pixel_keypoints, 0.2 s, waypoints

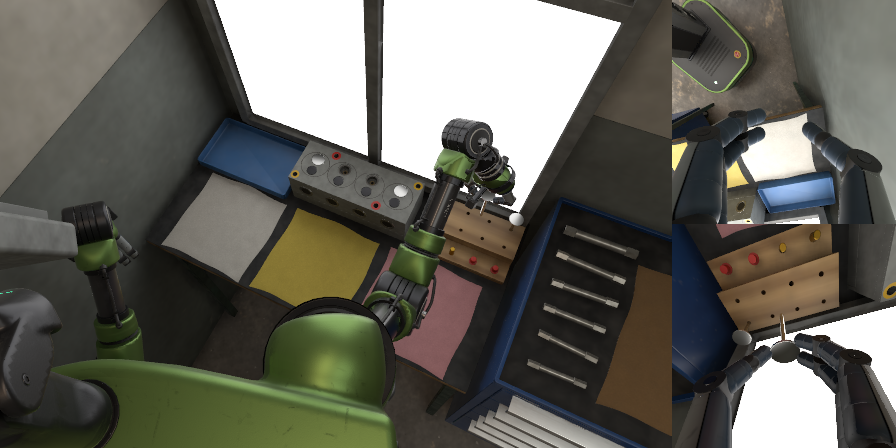R 349 -67 1182, 19 27 94, -79 -53 31, 25, tips 0 -22 145, 12 19 146, -12 21 147. L -485 52 1165, 7 44 90, -69 -63 36, 40, tips 0 29 146, 12 -28 147, -12 -28 147. Base. Camera 1247, -7 -44 -90

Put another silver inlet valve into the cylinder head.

R652421484651453489638445484t500512496i500491497m500488496 L260498500280521499292545501t500500500i500500500m500500500 B500500500
